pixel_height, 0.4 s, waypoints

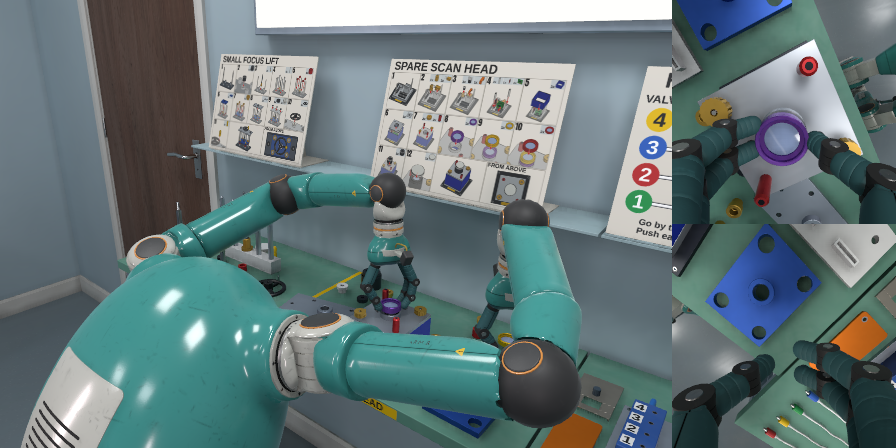R 294 497 741, 0 100 1, 100 0 8, 15, tips 0 -16 145, 12 16 147, -12 16 146. L 114 506 925, 5 99 -10, -94 1 -34, 36, tips 0 26 145, 12 -26 146, -12 -27 146. Base. Camera 651, 0 34 94, 100 0 0

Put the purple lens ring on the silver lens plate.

R504348154500499500499t500500500i500501500m500500500 L389304139500500500485t500486496i500510497m500511497 B500500500
